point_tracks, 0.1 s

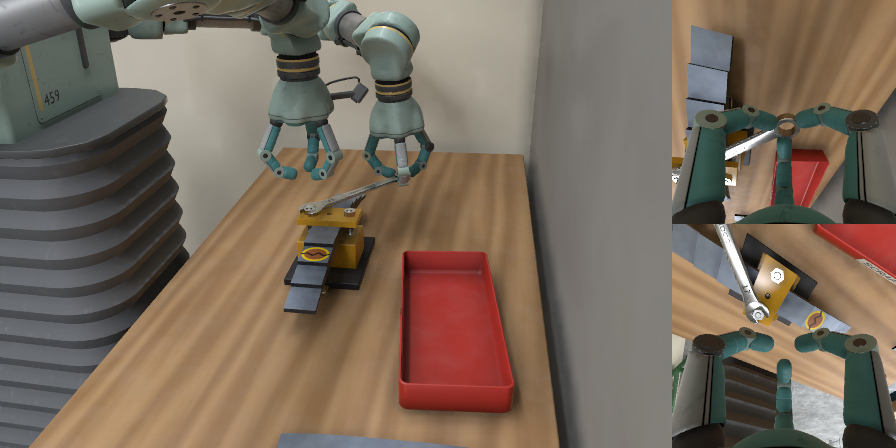R -44 -72 969, 5 90 43, -21 43 -88, 27, tips 0 -21 133, 18 11 132, -18 11 132. L 113 -76 1122, 12 87 47, 85 -34 41, 23, tips 0 22 132, 16 -8 130, -16 -9 130. Base. Camera 1368, -4 -90 -44
0: (299.6, 96.0, 0.917)
1: (309.2, 169.3, 0.989)
2: (301.4, 180.8, 0.948)
3: (0.000, -0.021, 0.133)
4: (0.018, 0.011, 0.132)
5: (-0.018, 0.011, 0.132)
10: (394.7, 113.1, 1.066)
11: (409.9, 175.4, 1.131)
12: (389.9, 183.0, 1.114)
13: (0.000, 0.022, 0.132)
14: (0.016, -0.008, 0.130)
15: (-0.016, -0.009, 0.130)
base: (0.000, 0.000, 0.000)

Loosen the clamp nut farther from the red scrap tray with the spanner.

0: (299.0, 95.8, 0.916)
1: (308.8, 169.1, 0.989)
2: (301.0, 180.7, 0.948)
4: (0.019, 0.011, 0.133)
5: (-0.019, 0.011, 0.133)
10: (392.1, 114.3, 1.059)
11: (403.7, 178.3, 1.121)
12: (390.5, 183.3, 1.110)
13: (0.000, 0.009, 0.125)
14: (-0.001, 0.000, 0.116)
15: (0.000, -0.001, 0.118)
